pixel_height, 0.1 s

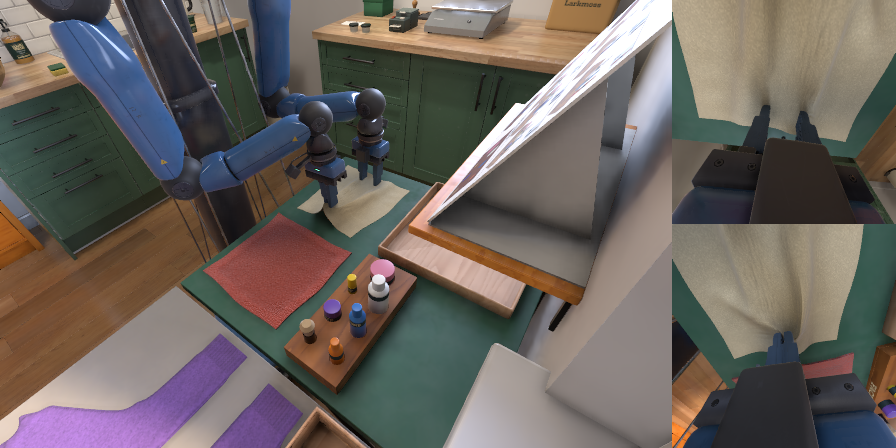R -54 561 701, 7 100 -6, 77 -9 -64, 3. L 58 592 839, -1 100 1, -77 -1 64, 39. Base. Camera 608, -5 68 74, 100 7 0

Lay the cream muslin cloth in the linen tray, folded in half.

R330200047500500500503 L369178010 B500500500
